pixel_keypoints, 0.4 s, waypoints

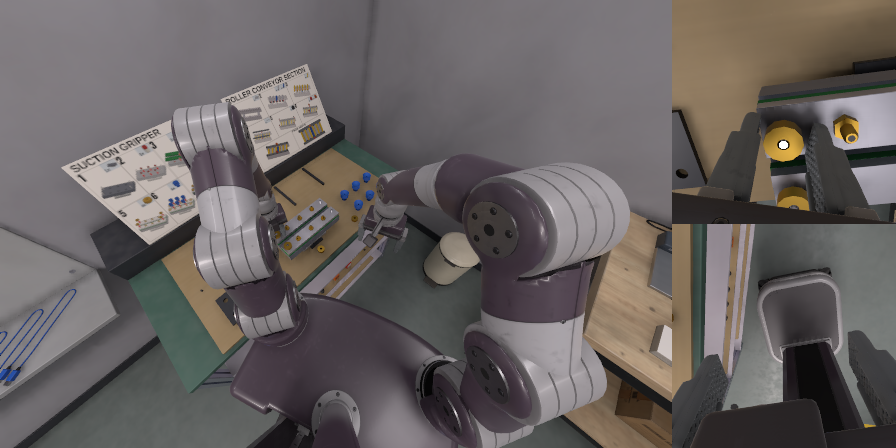R 124 50 648, 0 56 83, 92 32 -21, 94. L -208 35 779, 0 56 83, 89 -38 26, 36. Base. Camera 1629, 0 -55 -83

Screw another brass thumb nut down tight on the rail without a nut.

R549488499523515500561534500 L431483500447508502432519497 B500500500
